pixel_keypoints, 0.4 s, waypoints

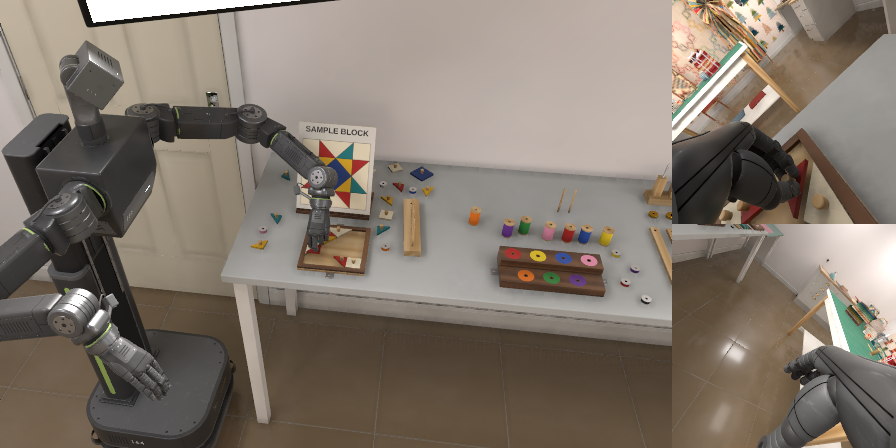R -380 309 1154, 1 76 65, 93 23 -27, 81, tips 13 -10 103, 18 89 104, 3 90 105, -11 90 102, -24 88 86. L -63 63 1714, 1 76 65, 15 -64 75, 3, tips 12 -30 105, 20 -44 104, 5 -49 106, -9 -35 49, -18 -34 45. Base. Camera 1200, -1 -76 -65

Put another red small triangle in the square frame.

R295674500t500500500 L476487504479531502477536506t500494498i499500500m500505497r500501501l500500501 B500500500
